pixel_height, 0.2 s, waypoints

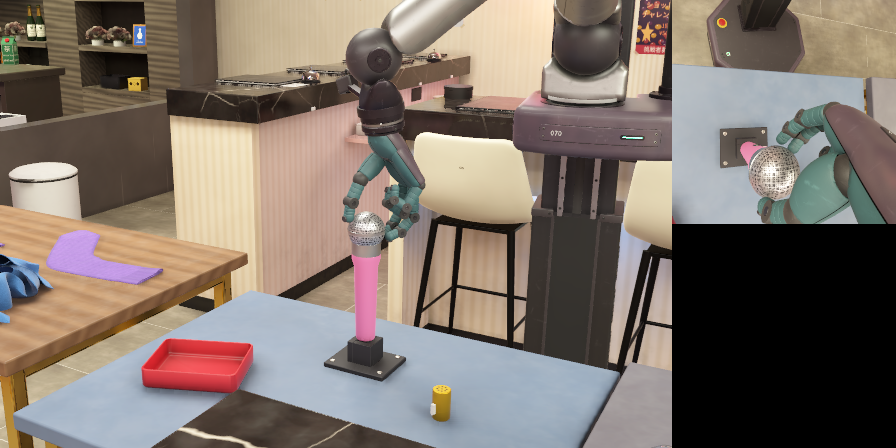R 48 325 1128, -43 88 -19, 81 47 36, 56, tips 15 12 124, 24 84 126, 6 82 125, -10 40 66, -22 39 60. Base. Camera 548, 0 28 96, 100 0 0

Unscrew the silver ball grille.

R369225217500500500492t500504500i500495500m500495500r500500500l500500500 B500501500
